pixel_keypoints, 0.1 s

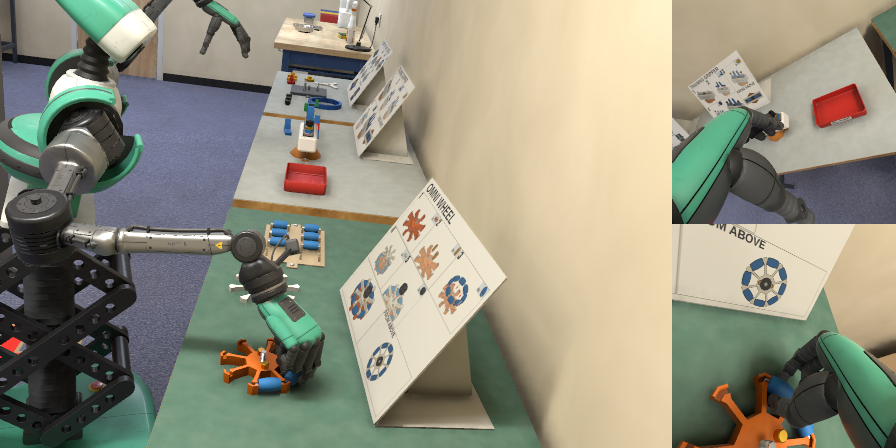R -66 241 1093, -14 92 37, 85 30 -42, 8, tips 16 30 124, 15 61 125, 7 45 63, -11 43 56, -22 41 51. L -307 -474 1873, -13 92 38, -94 1 -35, 96, tips 15 12 123, 21 -106 124, 4 -106 125, -13 -107 122, -28 -104 102. Base. Camera 663, 13 -92 -38

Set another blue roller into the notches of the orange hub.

R468625501452718500463726502t500499500i500500500m500500500r500500500l501499501 L391175500 B500500500
